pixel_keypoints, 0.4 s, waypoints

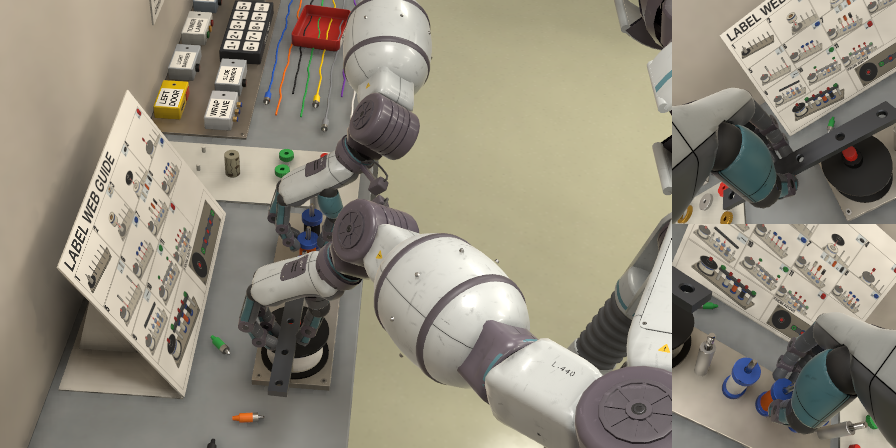R -48 22 1689, -2 75 67, -100 -7 6, 26, tips 22 33 153, 34 78 155, 9 80 154. L -69 153 1433, -2 73 69, 100 8 -5, 20, tips 21 -36 153, 30 -76 154, 6 -77 154. Base. Camera 2088, 2 -74 -67

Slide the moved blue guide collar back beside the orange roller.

R471435500486520500456517500t500498500i500502500m500502500 L450572500459661500441658500t502480494i499514495m500507498 B500500500
